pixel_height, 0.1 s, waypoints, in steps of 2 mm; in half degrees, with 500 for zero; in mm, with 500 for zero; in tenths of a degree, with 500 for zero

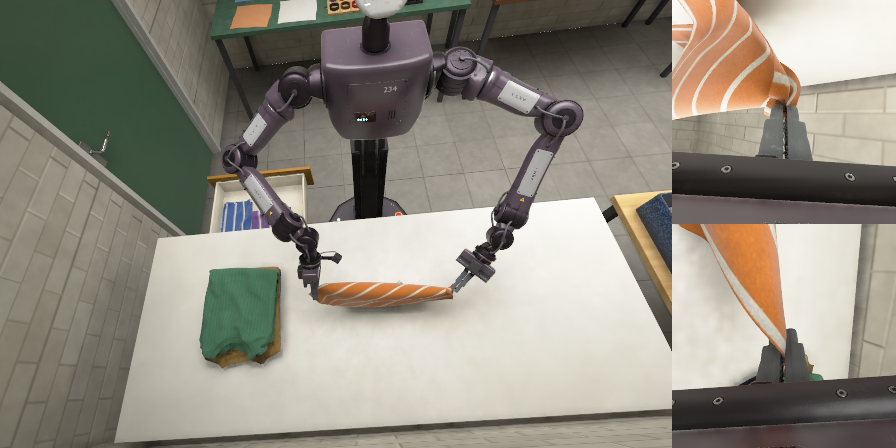R -158 1042 264, 2 79 -61, 3 -61 -79, 2. L 304 1046 280, -59 55 -59, 72 3 -69, 2. Base. Camera 2014, -8 89 45, 100 9 0

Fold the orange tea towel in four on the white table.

R316305465506500500499 L454298464503495497498 B500500500
